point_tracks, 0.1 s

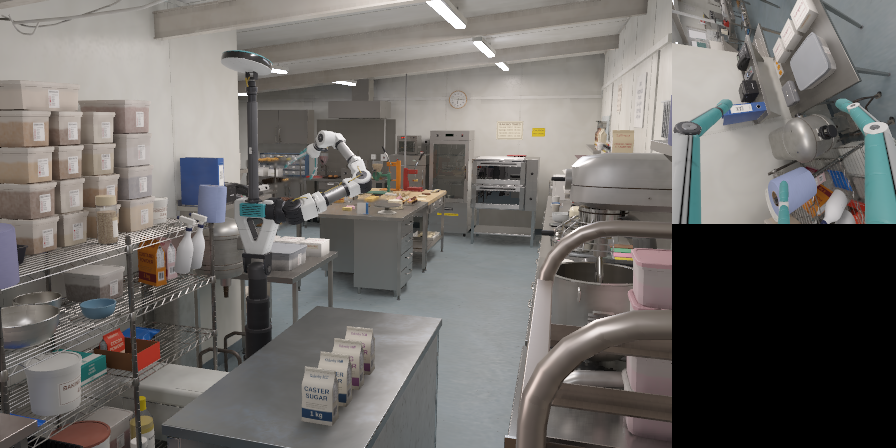R -211 -335 3631, -54 45 71, -8 82 -57, 174, tips 0 -93 199, 82 47 200, -81 46 200. Base. Camera 1199, 0 -99 -16
0: (308.9, 153.8, 3.546)
1: (300.0, 152.0, 3.687)
2: (296.4, 177.9, 3.576)
3: (0.000, -0.093, 0.199)
4: (0.082, 0.047, 0.200)
5: (-0.081, 0.046, 0.200)
base: (0.000, 0.000, 0.000)

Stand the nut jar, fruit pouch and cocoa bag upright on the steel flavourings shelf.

0: (308.9, 153.8, 3.546)
1: (300.1, 152.0, 3.687)
2: (296.4, 177.9, 3.576)
base: (-0.064, 0.000, 0.000)
